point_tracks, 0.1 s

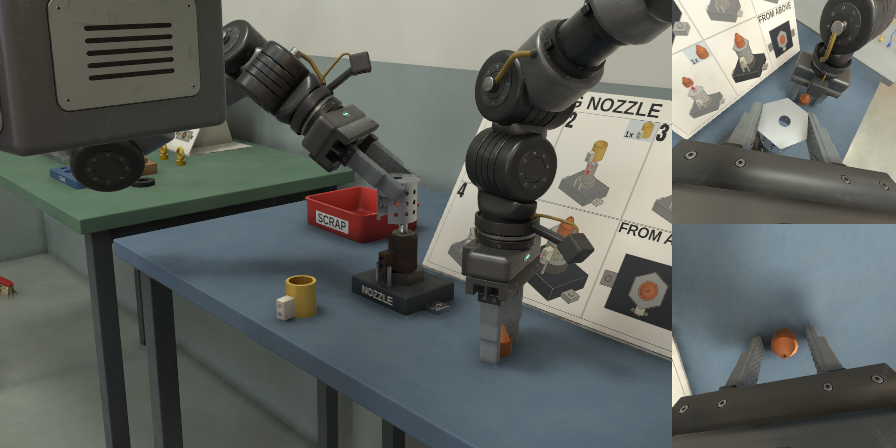R 188 135 888, 1 96 28, -53 25 -81, 52. L 80 -50 956, 76 64 -12, -37 27 -89, 51. Base. Camera 395, -1 -96 -28
0: (504.9, 241.0, 0.853)
1: (509.8, 329.5, 0.917)
2: (487.5, 352.9, 0.858)
10: (325.9, 121.8, 0.970)
11: (390.9, 189.2, 0.924)
12: (407.7, 176.5, 0.987)
base: (0.000, 0.000, 0.000)

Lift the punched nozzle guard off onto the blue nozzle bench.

0: (504.7, 241.2, 0.853)
1: (509.8, 329.6, 0.917)
2: (487.4, 353.1, 0.858)
10: (314.2, 147.5, 0.927)
11: (383.2, 218.2, 0.885)
12: (398.8, 205.2, 0.939)
